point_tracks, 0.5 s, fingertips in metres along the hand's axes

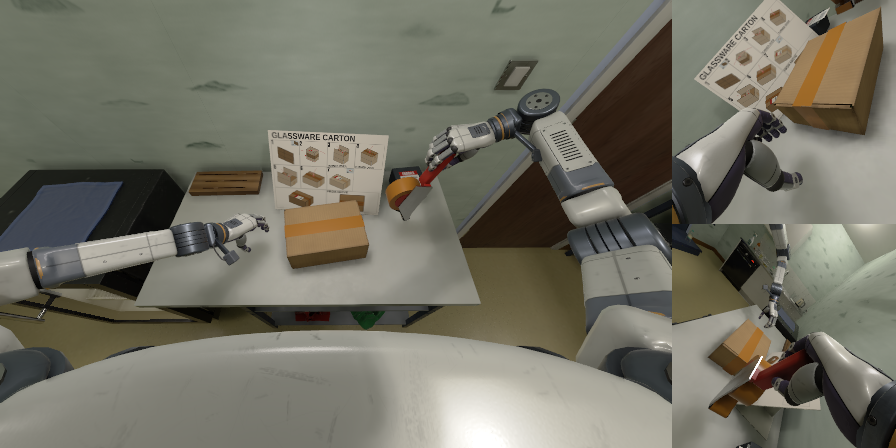R 276 -157 610, -40 41 82, -90 -2 -43, 16, tips 18 34 123, 21 65 125, 4 64 124, -12 56 121, -27 63 109. L -257 47 725, 7 44 90, -54 77 -34, 68, tips 15 -5 124, 21 -88 125, 4 -88 125, -12 -88 122, -27 -89 109. Base. Head 0 57. Camera 746, 0 -54 -84
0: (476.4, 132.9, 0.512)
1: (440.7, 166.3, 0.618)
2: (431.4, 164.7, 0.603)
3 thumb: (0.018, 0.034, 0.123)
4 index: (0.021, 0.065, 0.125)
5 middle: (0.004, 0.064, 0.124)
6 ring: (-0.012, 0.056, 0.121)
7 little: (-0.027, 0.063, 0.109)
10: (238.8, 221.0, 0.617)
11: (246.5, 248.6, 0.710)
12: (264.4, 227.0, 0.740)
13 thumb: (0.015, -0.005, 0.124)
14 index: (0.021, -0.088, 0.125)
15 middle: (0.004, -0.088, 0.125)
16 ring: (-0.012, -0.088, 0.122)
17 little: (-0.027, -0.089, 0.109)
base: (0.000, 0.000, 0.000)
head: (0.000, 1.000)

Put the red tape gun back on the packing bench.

0: (474.4, 168.1, 0.552)
1: (442.7, 184.1, 0.669)
2: (437.1, 185.2, 0.663)
3 thumb: (0.021, 0.072, 0.102)
4 index: (0.020, 0.046, 0.118)
5 middle: (0.004, 0.054, 0.119)
6 ring: (-0.012, 0.056, 0.120)
10: (229.2, 208.8, 0.603)
11: (232.0, 243.3, 0.678)
12: (253.0, 223.4, 0.723)
15 middle: (0.004, -0.089, 0.125)
17 little: (-0.027, -0.091, 0.109)
head: (0.001, 1.000)
